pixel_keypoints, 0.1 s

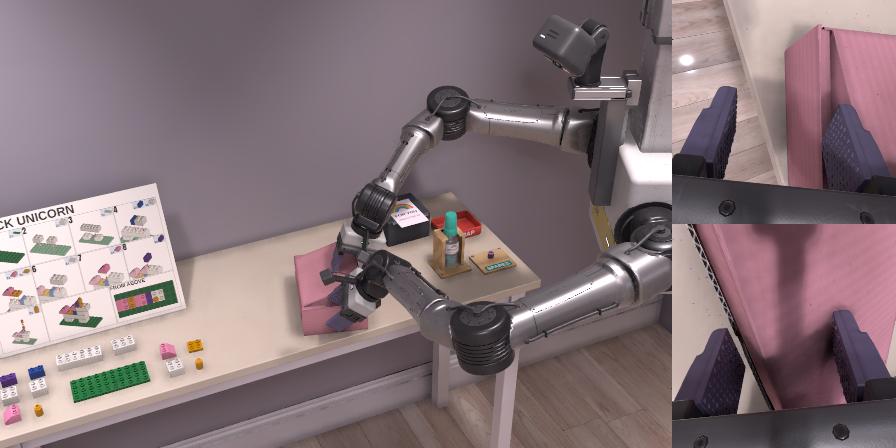R 33 98 1991, -31 82 49, -94 -20 -27, 63. L 2 188 1889, -62 53 58, 4 -72 69, 61. Base. Camera 1281, -4 -84 -55

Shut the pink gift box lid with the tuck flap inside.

R523500499530568499499564504 L535591502501613500499653502 B500500500
